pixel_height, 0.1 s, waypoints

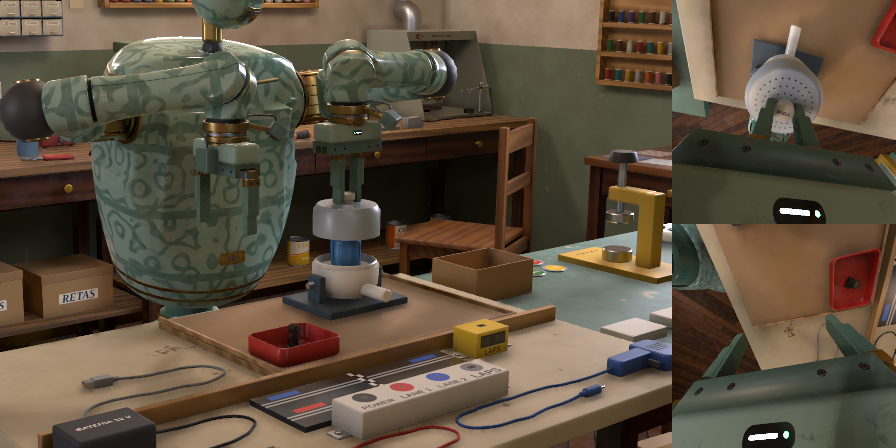R -162 346 1667, 0 100 -1, 65 0 -76, 110. L 22 334 1821, 0 100 0, -77 0 -64, 25. Base. Camera 533, 0 21 98, 100 -1 0

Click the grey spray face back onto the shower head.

R226219186501500500500 L345220156500501500475 B500500500
